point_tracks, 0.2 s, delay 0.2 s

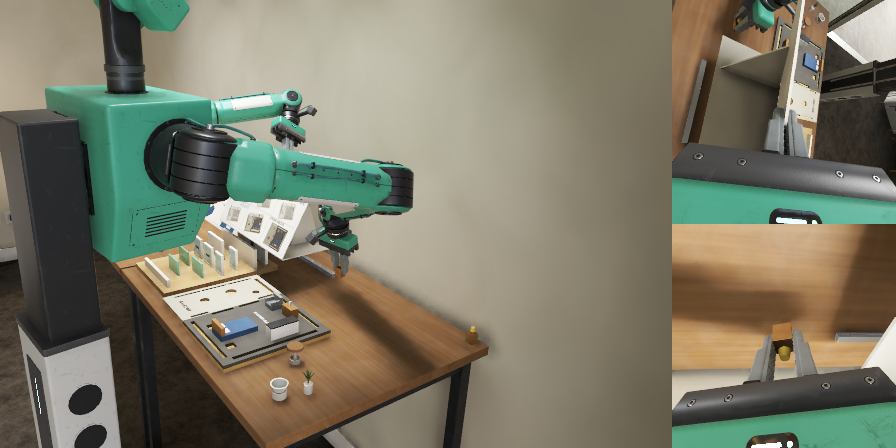R 14 129 1635, 8 86 51, -77 -28 58, 21. L -154 -210 1748, -1 90 -43, -69 -32 -65, 3. Base. Camera 757, 3 -94 -33
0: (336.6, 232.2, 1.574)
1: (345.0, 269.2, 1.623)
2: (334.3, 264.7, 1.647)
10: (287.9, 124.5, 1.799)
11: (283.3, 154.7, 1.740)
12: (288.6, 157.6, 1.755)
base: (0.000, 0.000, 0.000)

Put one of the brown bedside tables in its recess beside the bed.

0: (313.0, 235.2, 1.520)
1: (315.6, 271.8, 1.578)
2: (309.3, 269.9, 1.585)
10: (288.0, 124.3, 1.799)
11: (283.5, 154.6, 1.741)
12: (288.4, 157.2, 1.754)
